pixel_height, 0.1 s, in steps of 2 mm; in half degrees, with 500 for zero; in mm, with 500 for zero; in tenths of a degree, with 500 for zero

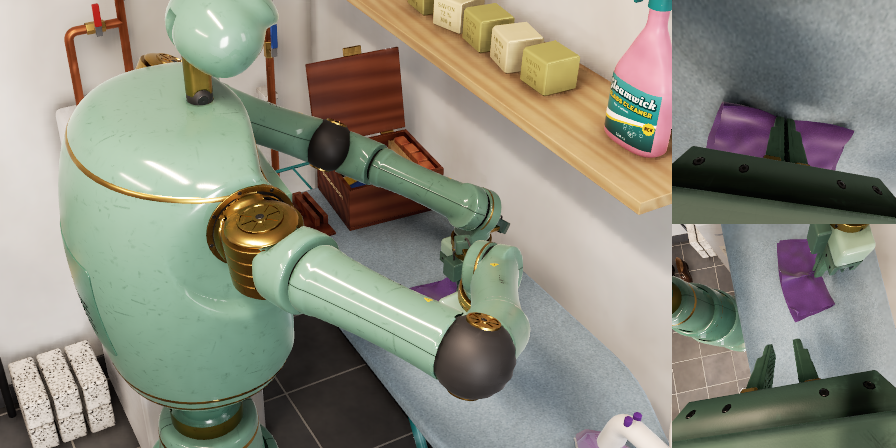R 188 1007 1131, -10 90 43, 89 -12 45, 26. L 222 1123 1332, 0 100 0, 50 0 -86, 3. Base. Camera 2016, -1 58 82, 100 1 0

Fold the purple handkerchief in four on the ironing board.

R462329504 L465303447500500500503 B500500500
